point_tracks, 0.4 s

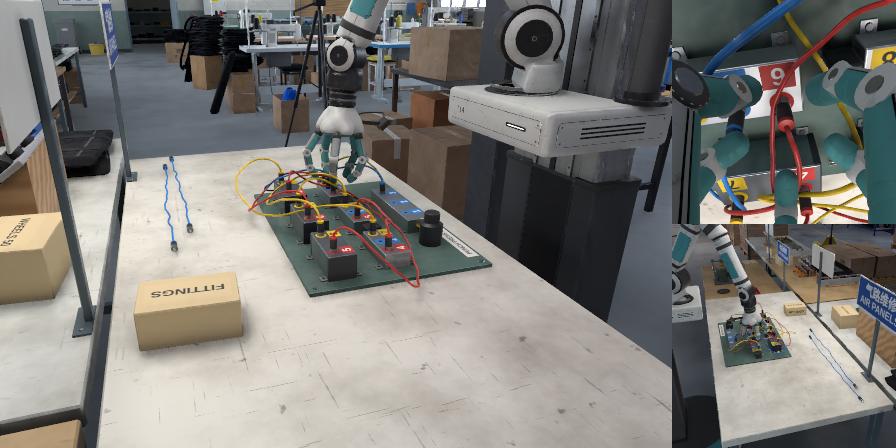R -1 -113 1177, -9 95 29, -67 16 -72, 62, tips 0 -35 146, 34 -11 146, 21 30 146, -25 37 144, -31 -10 146. Base. Camera 437, 0 -92 -39
0: (339.6, 118.6, 1.142)
1: (346.7, 171.1, 1.207)
2: (322.1, 174.4, 1.147)
3: (0.000, -0.035, 0.146)
4: (0.034, -0.011, 0.146)
5: (0.021, 0.030, 0.146)
6: (-0.025, 0.037, 0.144)
7: (-0.031, -0.010, 0.146)
base: (0.000, 0.000, 0.000)

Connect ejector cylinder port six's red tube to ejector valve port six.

0: (339.2, 102.0, 1.129)
1: (339.9, 156.6, 1.178)
2: (328.1, 157.8, 1.149)
3: (0.000, -0.025, 0.141)
4: (0.019, -0.006, 0.139)
5: (0.013, 0.018, 0.140)
6: (-0.015, 0.020, 0.140)
7: (-0.019, -0.006, 0.139)
